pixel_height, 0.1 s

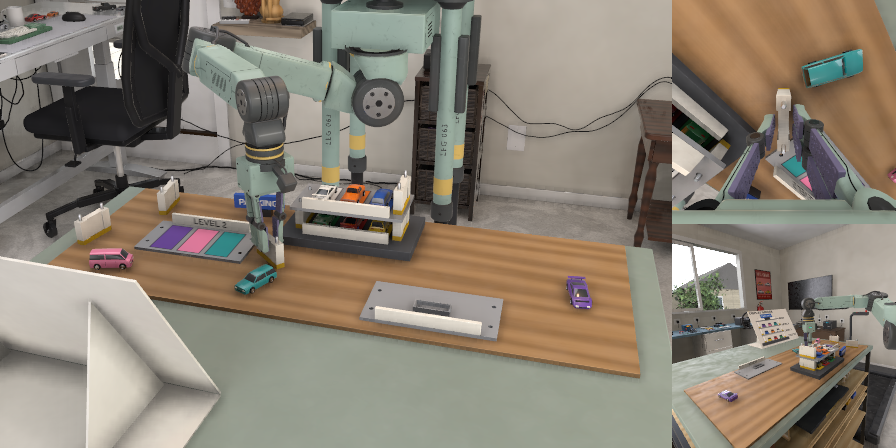R -121 590 1141, 0 100 0, -83 0 -55, 22. Base. Camera 646, 0 45 90, 100 1 0

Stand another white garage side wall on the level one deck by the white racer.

R268235056500500500486 B500500500
